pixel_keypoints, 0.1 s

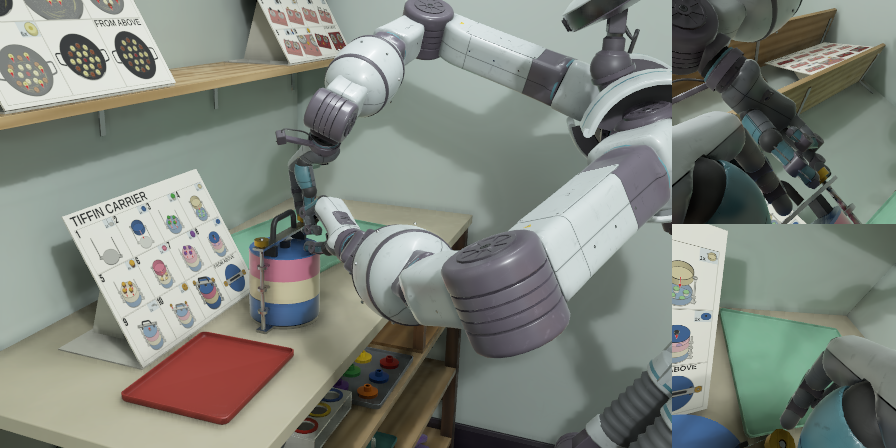R -67 -25 1555, -1 96 29, -30 -28 91, 21, tips 21 30 153, 22 87 154, 8 55 88. L -53 26 1463, -52 33 79, 18 94 -28, 3, tips 22 -41 153, 24 -75 155, 9 -54 93. Base. Camera 635, 1 -96 -29

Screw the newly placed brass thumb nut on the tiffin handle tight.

R468399501469486503465479499t500501500i500498500m500500503 L503492502474537500470509503t502517502i499500500m499500500 B500500500
